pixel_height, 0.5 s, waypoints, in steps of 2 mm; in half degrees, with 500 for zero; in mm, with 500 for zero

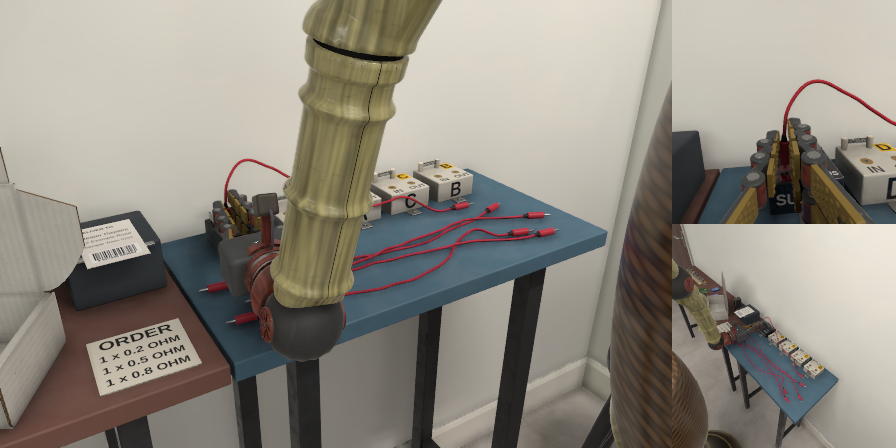R -152 348 758, -41 -2 91, 91 -1 41, 9. Camera 1179, 0 44 90, 100 1 0

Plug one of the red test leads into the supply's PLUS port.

R229214412499500500492
